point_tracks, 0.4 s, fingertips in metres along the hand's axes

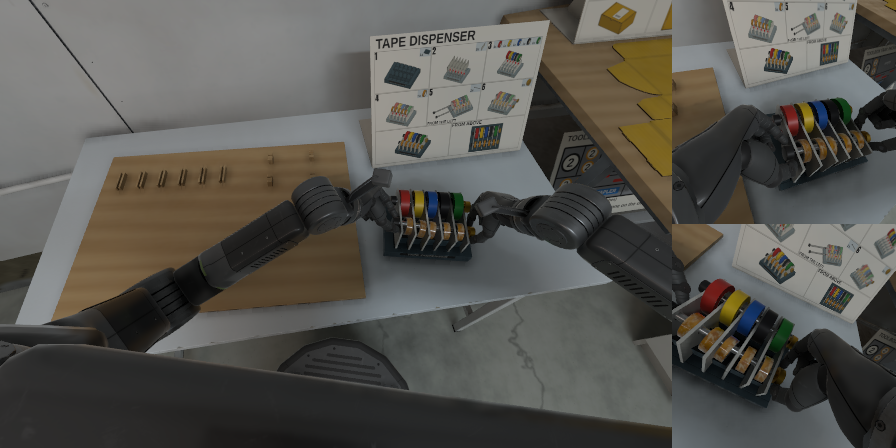R 291 14 632, -14 57 81, 8 -81 58, 14, tips 15 27 124, 15 68 125, 6 43 74, -10 40 66, -21 40 59. L 122 -7 626, 66 54 53, -8 75 -66, 14, tips 15 -27 124, 15 -68 125, 6 -43 74, -10 -41 65, -21 -39 59. Base. Head 7 58. Camera 622, -1 -50 -87
0: (505.8, 192.8, 0.535)
1: (473.3, 236.2, 0.622)
2: (470.3, 223.2, 0.642)
3 thumb: (0.015, 0.027, 0.124)
4 index: (0.015, 0.068, 0.125)
5 middle: (0.006, 0.043, 0.074)
6 ring: (-0.010, 0.040, 0.066)
7 little: (-0.021, 0.040, 0.059)
10: (357.5, 185.1, 0.563)
11: (393.1, 225.5, 0.615)
12: (392.3, 213.7, 0.637)
13 thumb: (0.015, -0.027, 0.124)
14 index: (0.015, -0.068, 0.125)
15 middle: (0.006, -0.043, 0.074)
16 ring: (-0.010, -0.041, 0.065)
17 little: (-0.021, -0.039, 0.059)
base: (0.000, 0.000, 0.000)
head: (0.125, 1.009)

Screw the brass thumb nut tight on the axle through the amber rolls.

0: (505.8, 192.8, 0.535)
1: (473.1, 235.1, 0.624)
2: (470.6, 224.4, 0.640)
3 thumb: (0.015, 0.030, 0.124)
4 index: (0.015, 0.063, 0.124)
6 ring: (-0.010, 0.040, 0.065)
10: (357.6, 185.1, 0.563)
11: (393.1, 224.1, 0.617)
12: (392.5, 215.1, 0.635)
13 thumb: (0.015, -0.031, 0.124)
14 index: (0.015, -0.061, 0.125)
16 ring: (-0.010, -0.041, 0.066)
head: (0.122, 1.008)
